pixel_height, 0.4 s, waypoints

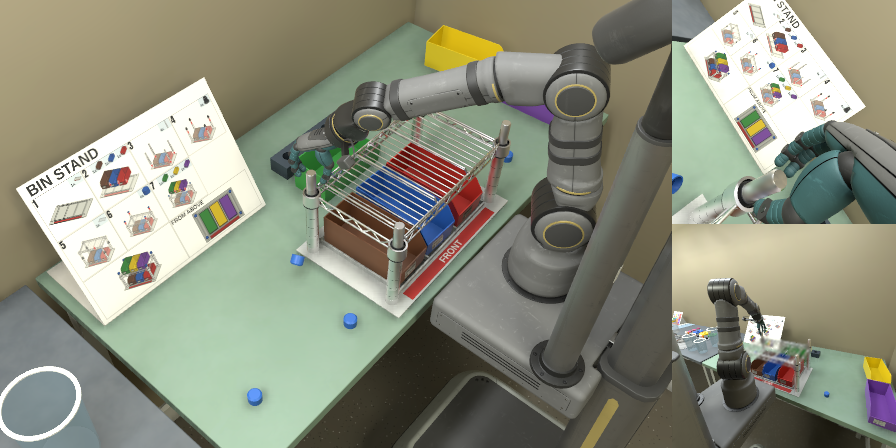R -38 928 958, -1 100 0, -90 -1 45, 35, tips 14 16 104, 18 64 105, 3 63 104. Base. Camera 1146, 1 74 67, 100 -1 0

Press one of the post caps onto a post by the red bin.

R311171224500500500506t499497500i500502500m500503501 B500500500
